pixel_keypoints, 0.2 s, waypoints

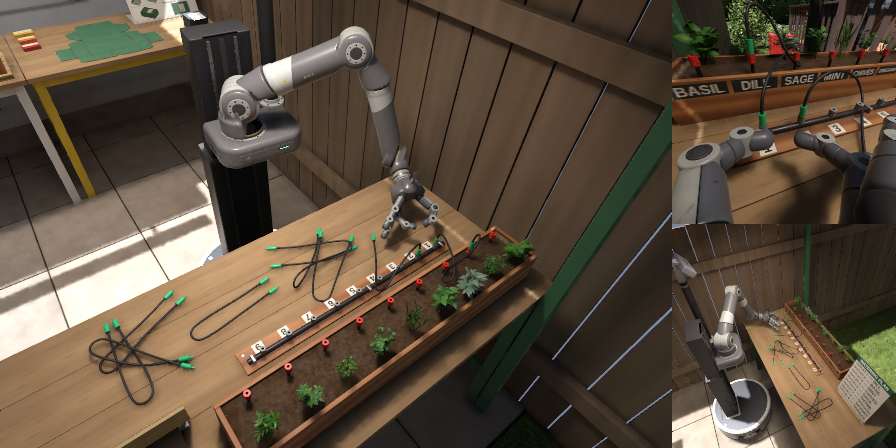R 273 9 1390, 25 88 -40, -96 17 -23, 23, tips 0 -24 158, 30 124 157, 0 22 160, -30 117 163. Base. Camera 1873, 4 -71 -70

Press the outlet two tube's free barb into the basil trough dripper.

R568450471577505513562506516t500500500i500500500m500500500r500503497 B500500501
